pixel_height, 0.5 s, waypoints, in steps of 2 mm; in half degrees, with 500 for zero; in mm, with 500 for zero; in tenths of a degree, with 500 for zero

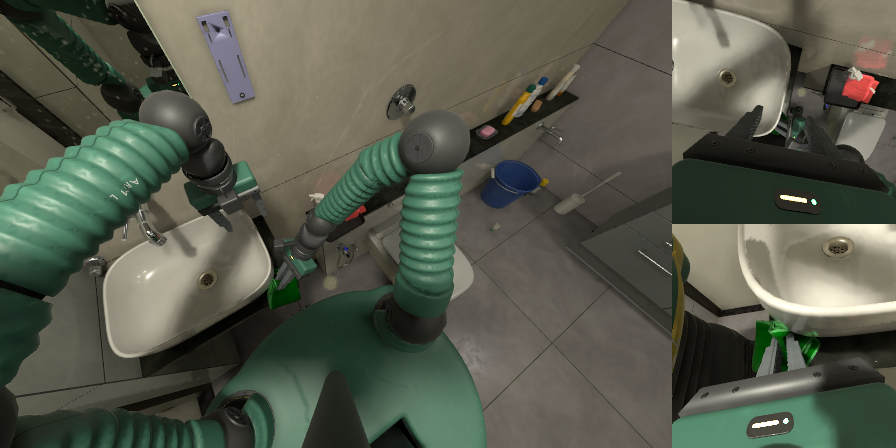R -170 683 174, -51 76 -39, -60 0 80, 12. L -208 443 264, -4 100 7, 86 0 51, 71. Base. Camera 1430, 0 87 49, 100 0 0

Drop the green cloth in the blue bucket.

R288278370500500500494 L244217493 B500500500
